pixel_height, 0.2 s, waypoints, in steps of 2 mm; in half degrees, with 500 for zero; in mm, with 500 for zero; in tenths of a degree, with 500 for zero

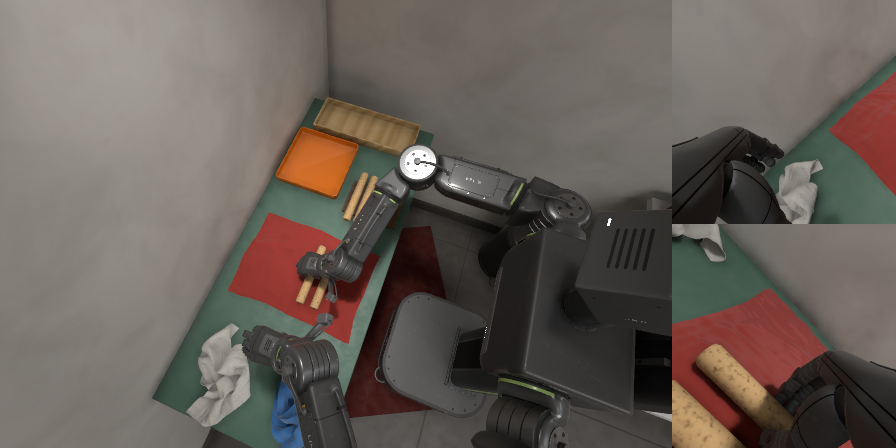R -80 958 247, 1 100 2, -95 0 31, 20, tips 13 22 104, 18 55 105, 3 55 105, -10 54 102, -23 52 92. L -130 732 47, -1 100 0, 93 1 -36, 81, tips 13 10 103, 18 -89 104, 3 -90 105, -11 -90 102, -24 -88 86. Base. Camera 1783, 0 92 39, 100 1 0

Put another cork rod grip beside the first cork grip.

R310274411500500500485t500512497i499493498m500498500r500498500l500500500 B500500500
